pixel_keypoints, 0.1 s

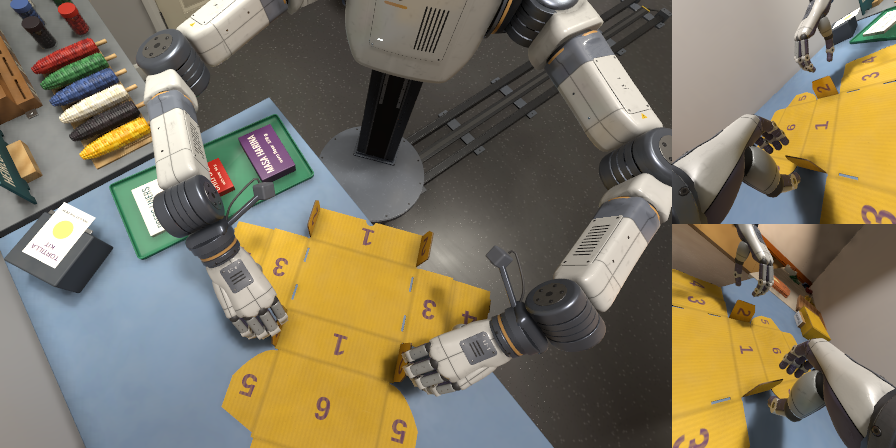R -115 141 604, 8 53 85, 56 67 -47, 44, tips 16 17 124, 21 77 125, 4 77 125, -12 77 122, -27 79 109. L 150 217 589, -26 43 86, 88 -26 39, 44, tips 15 -17 125, 21 -76 125, 4 -77 126, -13 -77 121, -27 -80 109. Base. Camera 1537, 5 -36 -93

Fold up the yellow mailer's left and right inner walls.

R388542537404570528422603537t500500500i500500500m500500500r500500500l500500500 L664665524633670521600687523t500500500i500500500m500500500r500500500l500500500 B500500500
